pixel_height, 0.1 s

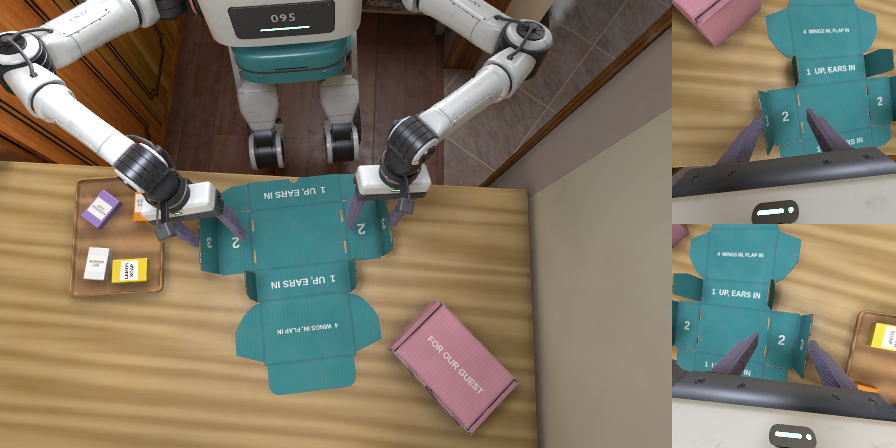R -239 896 174, 23 95 -24, -97 21 -11, 93. L 82 895 209, -17 95 -28, -97 -20 -11, 83. Base. Camera 983, 1 98 22, 100 -1 0

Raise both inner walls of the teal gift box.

R220237073503499496489 L369221072502500504499 B500500500
